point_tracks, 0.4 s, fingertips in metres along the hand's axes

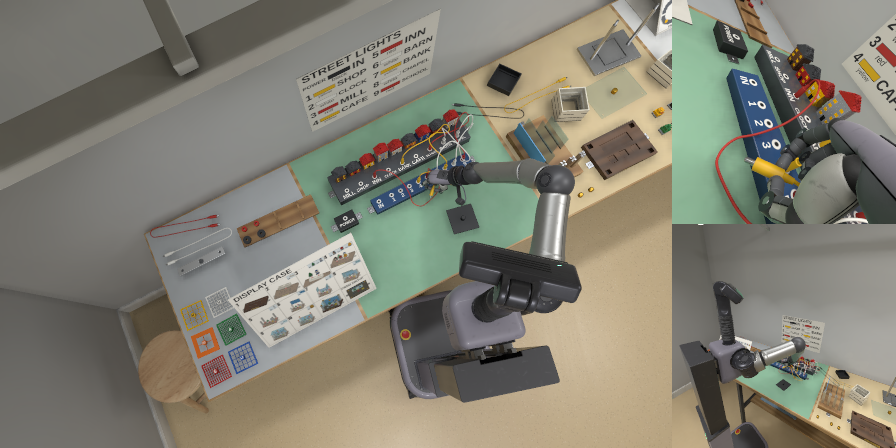R 333 -119 1681, -2 39 92, -90 -41 15, 1, tips 15 28 90, 17 47 92, 6 38 53, -9 36 47. Base. Camera 1687, -9 -27 -96
0: (439.0, 171.8, 1.570)
1: (434.2, 189.8, 1.679)
2: (428.4, 187.3, 1.683)
3 thumb: (0.015, 0.028, 0.090)
4 index: (0.017, 0.047, 0.092)
5 middle: (0.006, 0.038, 0.053)
6 ring: (-0.009, 0.036, 0.047)
base: (0.000, 0.000, 0.000)

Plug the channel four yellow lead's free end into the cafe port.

0: (433.9, 168.3, 1.552)
1: (429.6, 173.3, 1.672)
2: (423.8, 172.9, 1.672)
3 thumb: (0.018, 0.040, 0.084)
4 index: (0.018, 0.035, 0.085)
5 middle: (0.006, 0.037, 0.053)
6 ring: (-0.009, 0.037, 0.047)
